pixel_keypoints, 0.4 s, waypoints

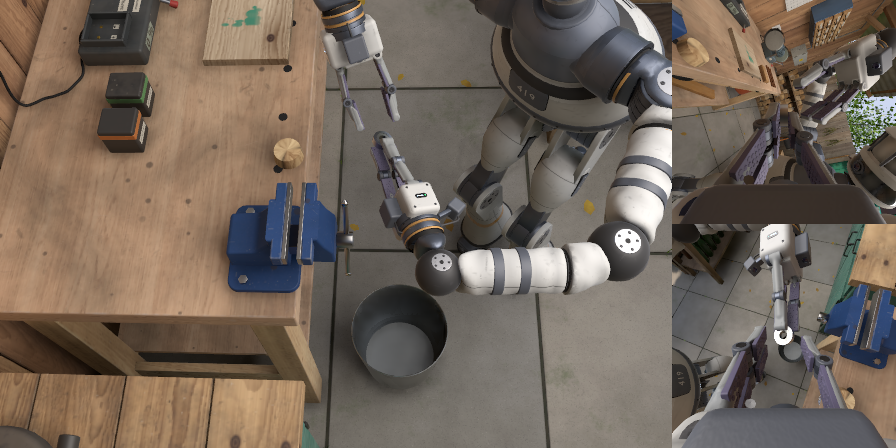R 61 -177 1164, 31 83 46, -94 34 2, 44. L 83 -117 1181, -29 -82 50, 21 -56 -80, 9. Camera 2064, -8 -44 -90

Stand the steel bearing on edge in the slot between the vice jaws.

R516220518550322507523336505 L575480500555386508545395493
